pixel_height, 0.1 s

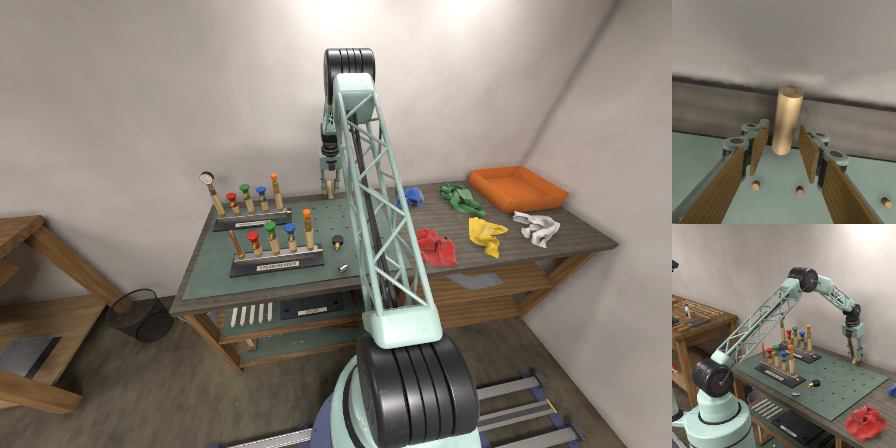R -33 701 1096, -2 99 13, 99 0 17, 46. Base. Head -45 41. Camera 766, 0 66 75, 100 0 0

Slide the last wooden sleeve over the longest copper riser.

R329191048501500500500 B500500500
